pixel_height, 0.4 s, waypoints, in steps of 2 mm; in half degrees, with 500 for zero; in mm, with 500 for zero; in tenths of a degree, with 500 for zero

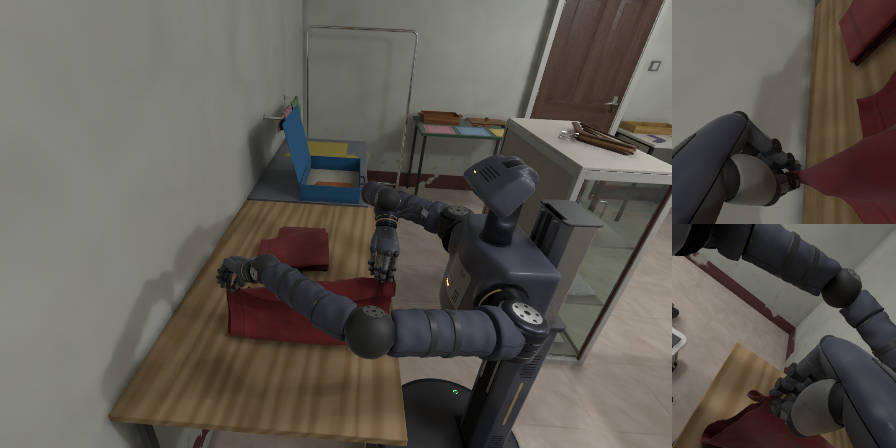R 165 605 777, -3 96 -29, -9 -29 -95, 0, tips 14 38 124, 21 50 126, 2 49 126, -13 47 122, -28 49 109. L -267 672 802, -50 87 5, 35 26 -90, 0, tips 17 -39 125, 24 -52 126, 4 -49 125, -12 -47 122, -27 -49 109. Base. Camera 1607, 2 50 87, 100 -4 0

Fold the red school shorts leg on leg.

R386270497496500500500t506537479i497476488m504487492r500501500l500500500 L235280464501497501500t500477491i496515494m501505497r500499500l500499500 B500500500
